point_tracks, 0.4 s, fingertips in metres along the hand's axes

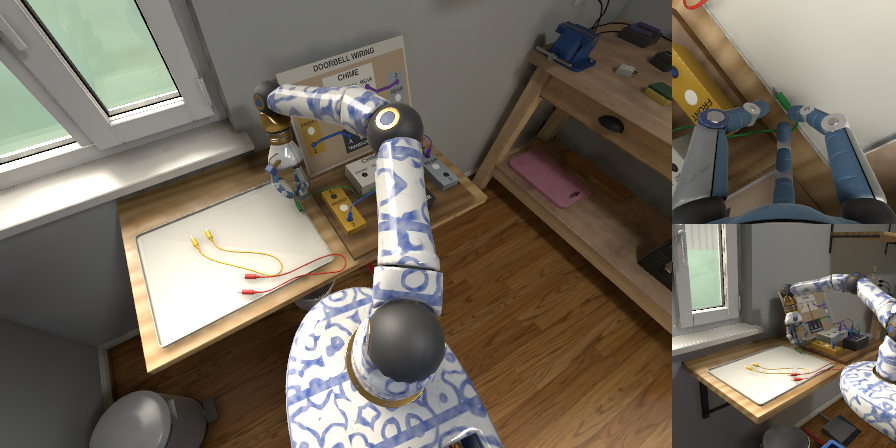R -114 -88 824, 15 79 59, -73 -32 61, 21, tips 0 -28 147, 12 7 146, -12 7 146. Base. Camera 1538, 0 -55 -84
0: (283.3, 150.9, 0.753)
1: (299.0, 193.2, 0.811)
2: (289.5, 189.5, 0.836)
3 thumb: (0.000, -0.028, 0.147)
4 index: (0.012, 0.007, 0.146)
5 middle: (-0.012, 0.007, 0.146)
base: (0.000, 0.000, 0.000)

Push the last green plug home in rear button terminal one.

0: (283.8, 153.7, 0.741)
1: (300.1, 193.9, 0.812)
2: (287.7, 191.4, 0.828)
3 thumb: (0.000, -0.029, 0.147)
